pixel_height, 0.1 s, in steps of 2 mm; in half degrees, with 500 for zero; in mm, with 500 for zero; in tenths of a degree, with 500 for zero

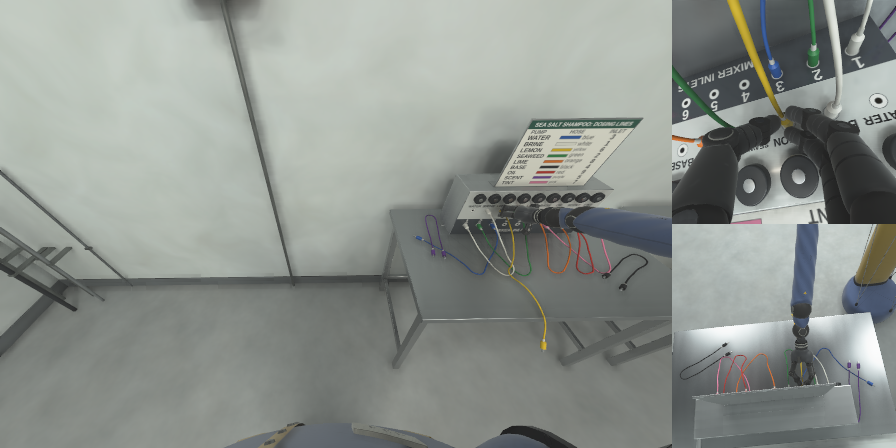R 822 710 823, 3 61 79, -94 -25 23, 4, tips 0 -15 177, 15 11 179, -15 11 178. Base. Camera 1747, 0 68 73, 100 1 0

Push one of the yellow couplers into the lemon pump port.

R506213518500500500497t500507498i500495498m500498499 B500500500
